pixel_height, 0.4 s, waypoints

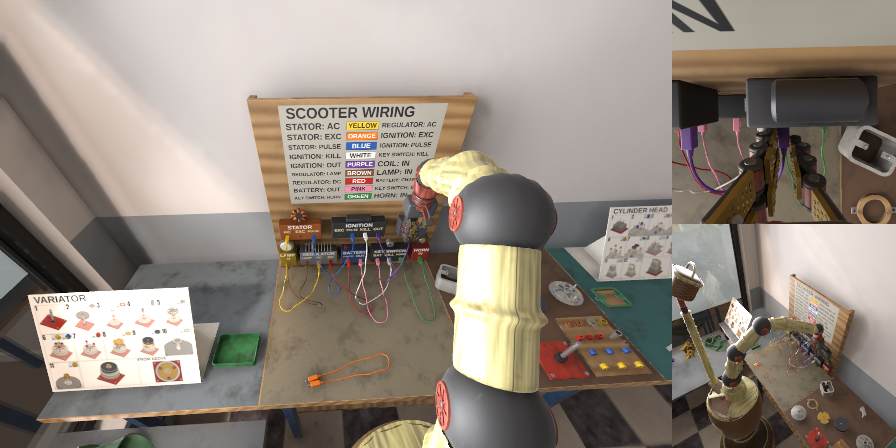R 260 631 684, -1 98 18, 100 0 7, 11. Base. Camera 864, 0 65 76, 100 0 0

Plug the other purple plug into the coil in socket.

R408234232501500500512 B500500500
